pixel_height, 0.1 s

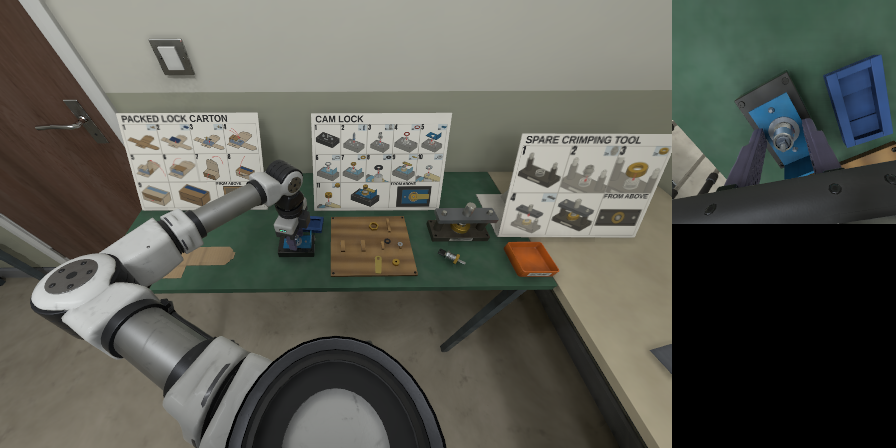R -114 588 437, 0 100 -1, 25 1 97, 41. Base. Head 0 50. Camera 633, 0 77 64, 100 0 0

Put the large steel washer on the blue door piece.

R295238045500500500505 B500500500
